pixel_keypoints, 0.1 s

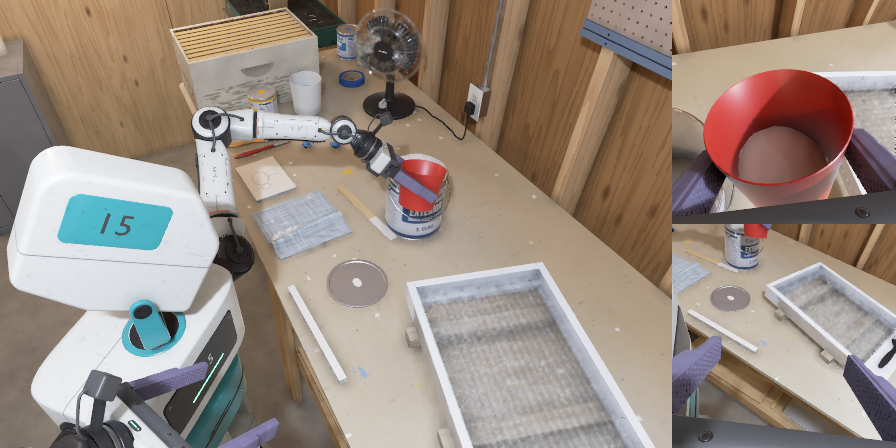R -139 234 675, 55 -3 83, 78 38 -50, 128. L 227 -89 1260, 82 51 26, 0 45 -89, 97. Camera 1057, -3 -73 -68

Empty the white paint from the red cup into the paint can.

R319810500360717500434809500 L544390513585440521577418511
